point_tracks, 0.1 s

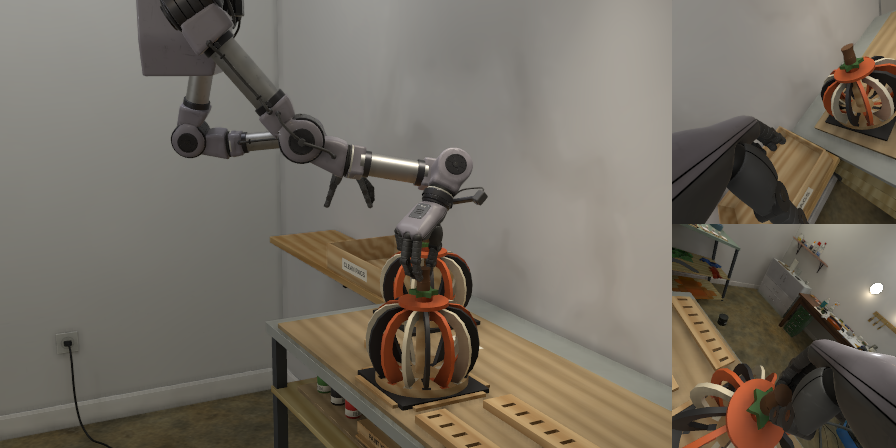R 171 96 1666, 0 98 21, -71 15 -69, 18, tips 14 28 124, 22 63 126, 5 59 125, -12 43 56, -28 40 51. L 35 -57 2310, 0 98 21, -100 1 -2, 96, tips 15 12 123, 26 -105 124, 5 -106 125, -16 -106 122, -40 -102 103. Base. Camera 697, 0 -98 -21
0: (422.8, 212.0, 1.641)
1: (427.3, 269.5, 1.680)
2: (415.0, 273.2, 1.653)
3: (0.014, 0.028, 0.124)
4: (0.022, 0.063, 0.126)
5: (0.005, 0.059, 0.125)
6: (-0.012, 0.043, 0.056)
7: (-0.028, 0.040, 0.051)
10: (347.6, 158.9, 2.285)
11: (326.5, 202.5, 2.309)
12: (368.7, 202.1, 2.312)
13: (0.015, 0.012, 0.123)
14: (0.026, -0.105, 0.124)
15: (0.005, -0.106, 0.125)
16: (-0.016, -0.106, 0.122)
17: (-0.040, -0.102, 0.103)
base: (0.000, 0.000, 0.000)

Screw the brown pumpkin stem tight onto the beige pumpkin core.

0: (422.9, 212.0, 1.641)
1: (425.2, 270.3, 1.674)
2: (417.3, 272.4, 1.659)
3: (0.024, 0.064, 0.108)
4: (0.020, 0.039, 0.116)
5: (0.005, 0.047, 0.119)
7: (-0.027, 0.040, 0.051)
10: (347.6, 158.9, 2.285)
11: (326.6, 202.5, 2.309)
12: (368.8, 202.1, 2.312)
